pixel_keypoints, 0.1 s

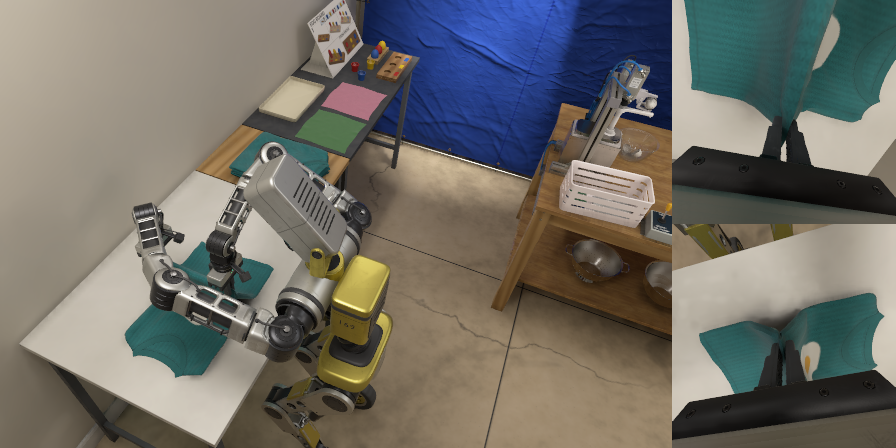R -318 195 1483, -4 68 73, -41 66 -63, 7. L -540 117 1545, -4 68 73, -41 66 -63, 8. Base. Camera 1385, 4 -68 -73

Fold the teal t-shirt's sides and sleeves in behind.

R383559481391593480388600483 L312515482320557485323551481 B500500500
